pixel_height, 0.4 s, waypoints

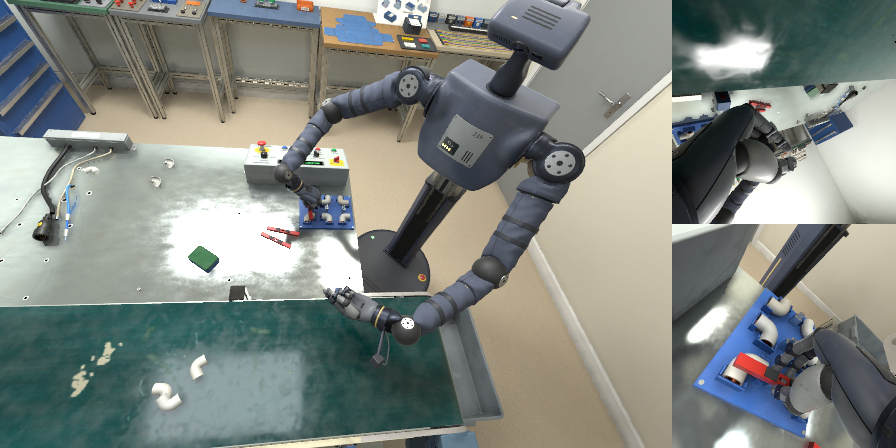R 12 962 733, 2 100 -3, 100 -2 5, 10, tips 14 31 124, 26 55 125, 4 57 124, -10 43 55, -22 41 51. L 76 745 270, -82 -35 46, 26 -94 -24, 0, tips 15 -36 125, 16 -58 126, 7 -44 74, -10 -40 66, -21 -40 59. Base. Camera 1011, 11 83 55, 99 -13 0

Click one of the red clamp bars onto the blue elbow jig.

R309204051500501501507t501497500i501505500m500504501r500500500l500500500 L328292266t500500500m500500500r500500500l500500500 B500500500
